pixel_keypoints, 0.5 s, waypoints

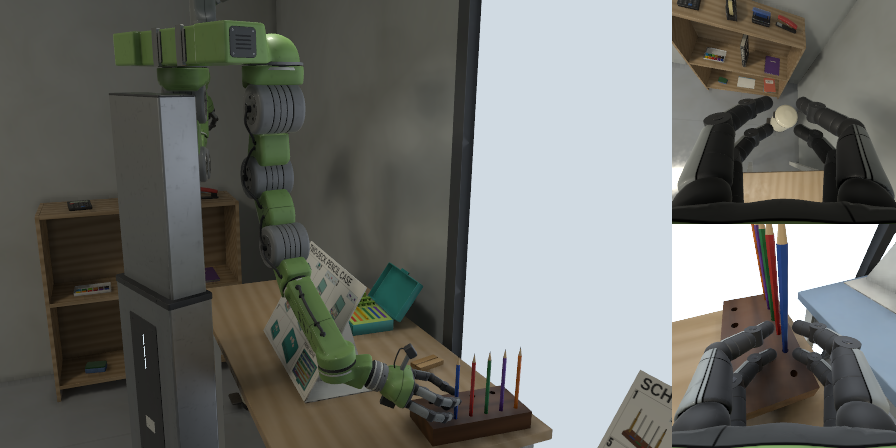R 234 371 1230, 93 36 9, 0 24 -97, 19, tips 18 -18 146, 18 17 147, -18 18 146, -18 -17 146. L -481 -355 2131, -11 48 87, 90 -32 29, 25, tips 18 21 147, 18 -20 147, -18 -20 147, -18 20 147. Base. Camera 1489, 0 -97 -24

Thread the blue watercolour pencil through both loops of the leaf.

R559736500611761494612770506t500507500i500491500m500491500r500508500 L363319500373348501359355499t500500500i500500500m500500500r500500500 B500500500
